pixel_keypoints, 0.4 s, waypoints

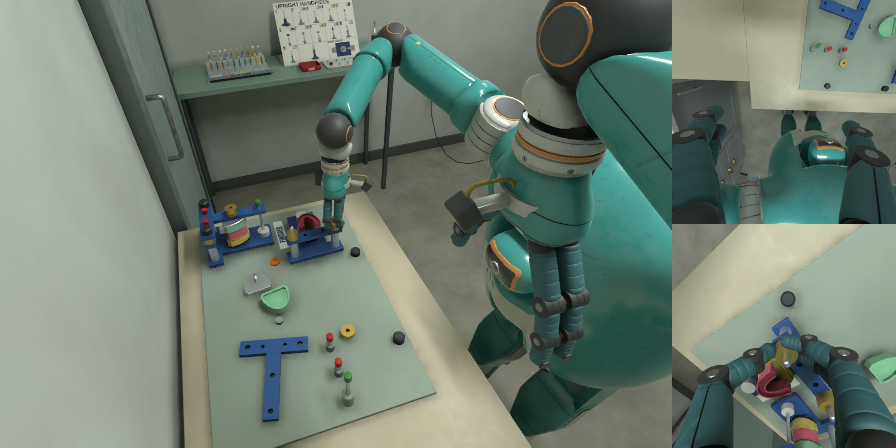R 3 -8 922, 3 75 66, -22 65 -73, 14, tips 0 -17 143, 12 5 141, -12 22 147. L 164 60 382, 2 75 66, -30 -63 72, 126, tips 0 75 145, 12 -74 147, -12 -74 147. Base. Camera 707, -2 -75 -66

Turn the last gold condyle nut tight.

R497432502501483511496505492t500491502i500526505m500504499 L700440503623516502712680503 B500500500
